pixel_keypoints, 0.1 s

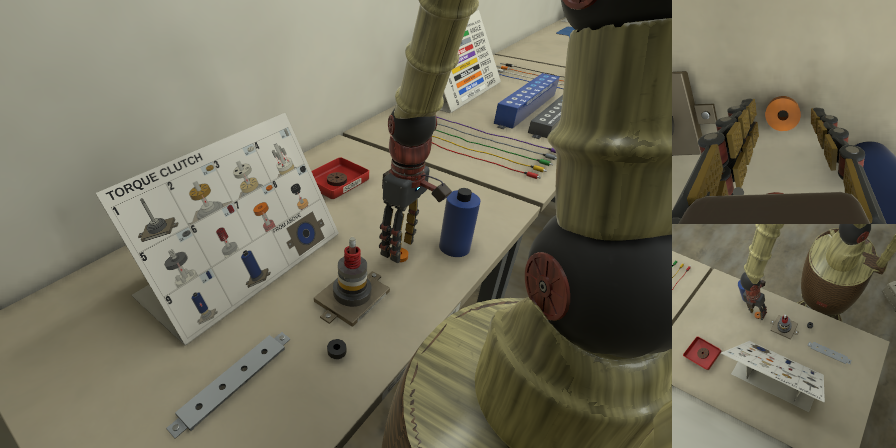R 139 42 944, 1 80 60, 66 -46 60, 58. Base. Camera 638, -2 -80 -60

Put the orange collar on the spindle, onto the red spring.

R567466508554544511571523503 B500500500
